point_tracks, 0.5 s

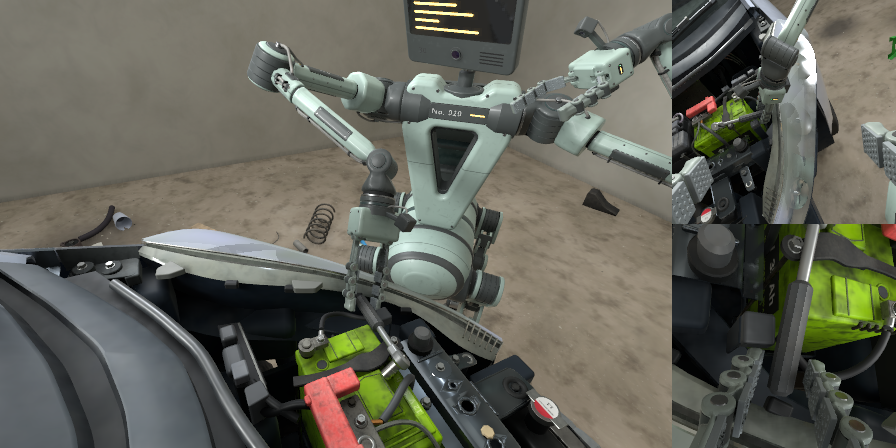R 49 136 644, -14 99 -4, -92 -15 -36, 37. L 363 -204 659, -83 55 7, -18 -38 91, 116. Camera 1265, 1 -82 -57
0: (371.9, 232.5, 0.649)
1: (376.4, 300.0, 0.654)
2: (348.1, 297.7, 0.634)
10: (591.0, 73.5, 0.651)
11: (510.3, 108.0, 0.720)
12: (561.2, 115.4, 0.597)

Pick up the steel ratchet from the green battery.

0: (371.7, 232.6, 0.649)
1: (367.2, 299.3, 0.648)
2: (357.3, 298.5, 0.641)
10: (591.0, 73.6, 0.651)
11: (510.2, 108.1, 0.720)
12: (561.2, 115.5, 0.597)
